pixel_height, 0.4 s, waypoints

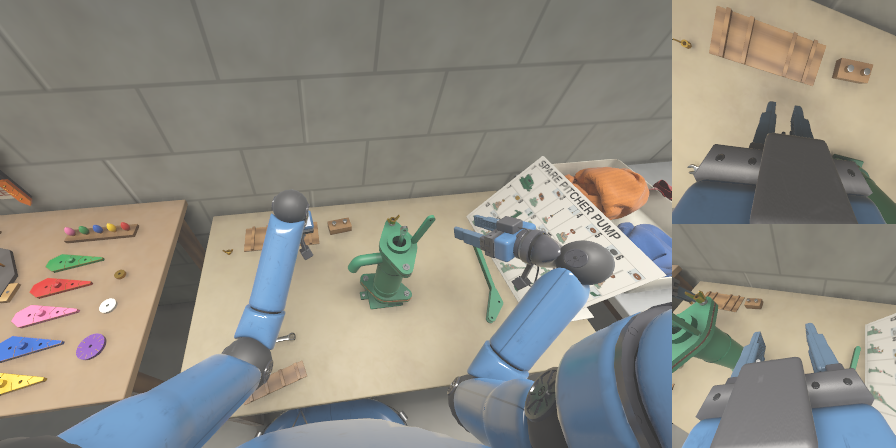R 322 514 408, -45 50 74, 85 0 52, 60. L -117 634 475, -9 93 36, 97 0 24, 24. Base. Camera 786, 0 78 63, 100 0 0

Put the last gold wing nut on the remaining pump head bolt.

R469226272500500500499 L273235122498451502500 B500500500
